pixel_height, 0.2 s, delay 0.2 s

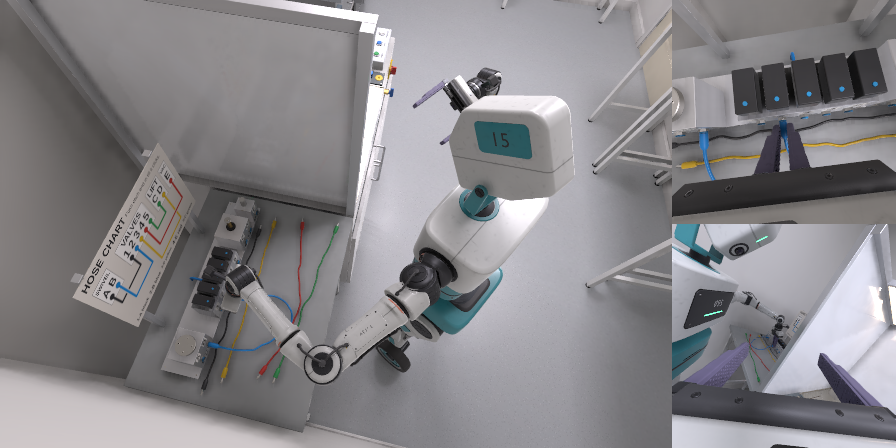R 298 890 794, -77 7 -64, -61 -39 69, 128. L -321 1186 332, -33 94 8, 22 0 97, 12. Base. Camera 1243, 1 89 45, 100 -1 0

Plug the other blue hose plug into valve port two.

R430122353 L231297057500500499516 B500500500
